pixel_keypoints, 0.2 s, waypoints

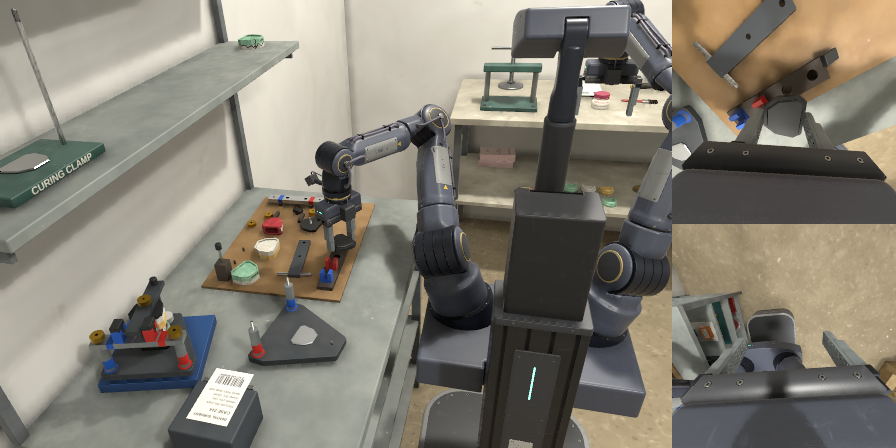R 667 -285 1292, 7 85 53, 96 8 -26, 110. L 12 41 1289, 7 84 53, 76 -39 52, 56. Base. Camera 799, -7 -85 -53

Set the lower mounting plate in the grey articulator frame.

R773257500736328500792330500 L499471474509524479494545472 B500500500
